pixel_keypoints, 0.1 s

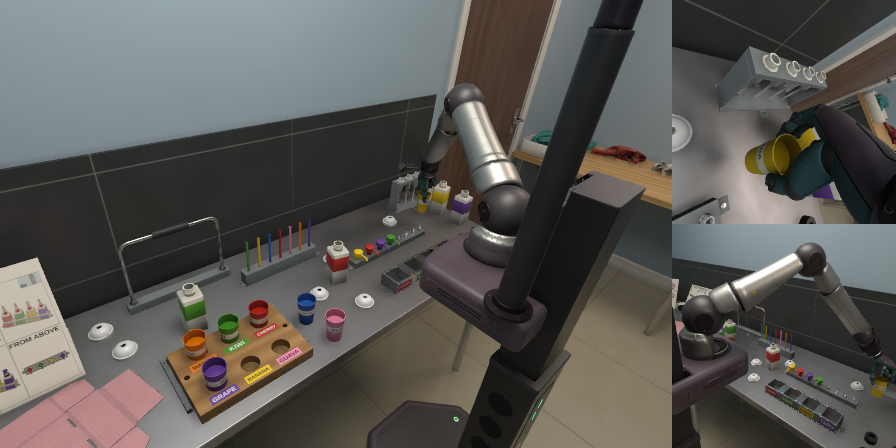R 357 -114 1579, 12 86 50, 9 -51 85, 45, tips 15 15 124, 24 75 126, 6 75 125, -10 41 59, -21 41 53. Base. Camera 828, 5 -85 -52

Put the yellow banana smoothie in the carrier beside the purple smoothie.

R582417465583464470581456463t500507499i500496500m500497500r499501499l500500500 B500500500
